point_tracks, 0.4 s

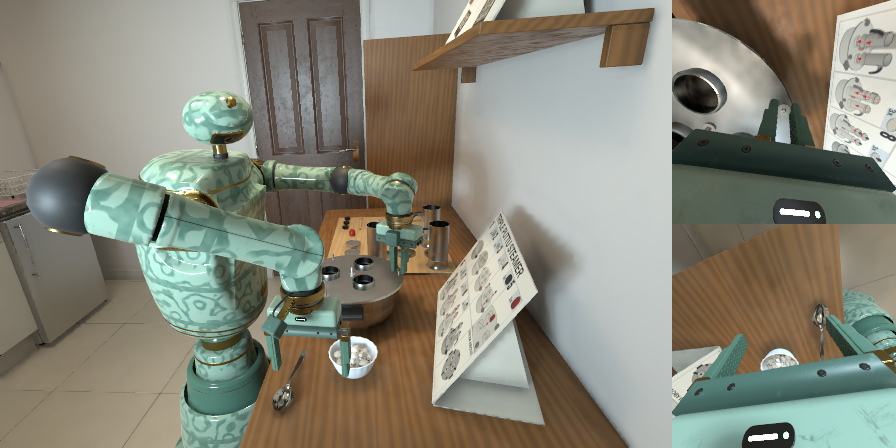R -43 238 617, 6 94 34, -98 0 20, 110. L 168 116 966, 6 94 33, 81 15 -57, 17. Base. Camera 1388, -6 -94 -33
0: (303.1, 302.2, 0.577)
1: (347.3, 366.5, 0.604)
2: (273.3, 360.3, 0.630)
10: (398.2, 224.0, 0.926)
11: (404.5, 268.0, 0.955)
12: (391.9, 265.0, 0.976)
base: (0.000, 0.000, 0.000)

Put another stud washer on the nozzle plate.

0: (303.0, 302.1, 0.577)
1: (347.3, 366.4, 0.604)
2: (273.3, 360.3, 0.630)
10: (398.2, 226.5, 0.928)
11: (406.4, 270.8, 0.954)
12: (390.1, 266.8, 0.981)
